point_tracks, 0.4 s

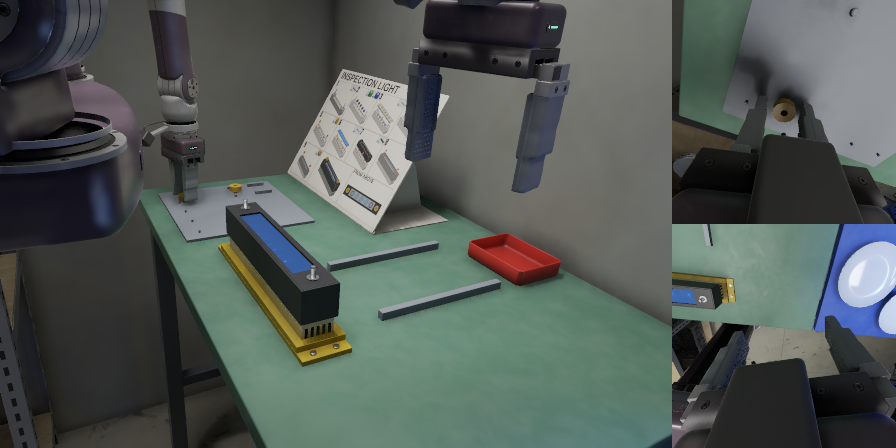R 113 -55 434, -5 92 39, 70 31 -64, 94. L -327 -70 1109, -5 92 39, 69 31 -65, 40. Base. Camera 405, 5 -92 -39
0: (493.0, 4.0, 0.386)
1: (414.2, 143.8, 0.470)
2: (532.4, 175.4, 0.397)
10: (180.3, 136.0, 1.062)
11: (190.8, 194.6, 1.089)
12: (177.0, 187.0, 1.128)
base: (0.000, 0.000, 0.000)

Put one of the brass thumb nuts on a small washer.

0: (493.2, 4.1, 0.386)
1: (414.2, 143.9, 0.470)
2: (532.5, 175.6, 0.397)
10: (180.5, 139.9, 1.065)
11: (191.0, 198.3, 1.092)
12: (177.2, 190.5, 1.131)
